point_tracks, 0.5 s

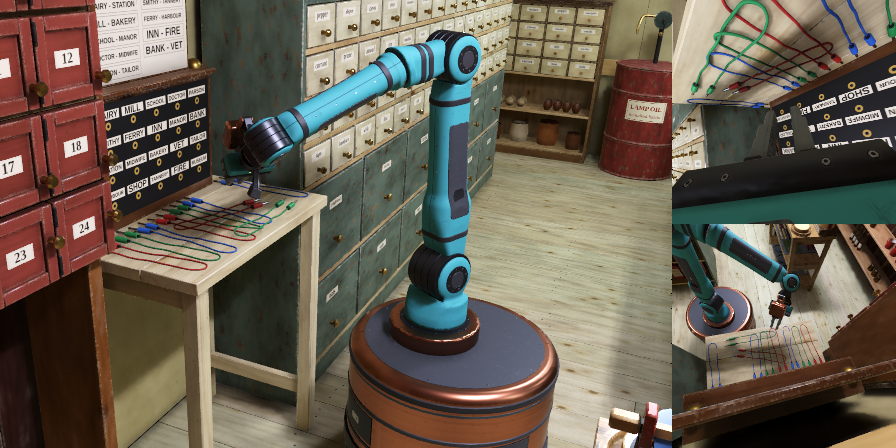R -245 -108 1713, -44 31 84, -85 14 -50, 19. Camera 678, 4 -93 -36
0: (250.5, 159.1, 1.612)
1: (240.9, 177.3, 1.723)
2: (226.1, 179.1, 1.703)

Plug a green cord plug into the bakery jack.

0: (225.9, 201.8, 1.604)
1: (239.2, 219.0, 1.719)
2: (223.2, 218.7, 1.717)
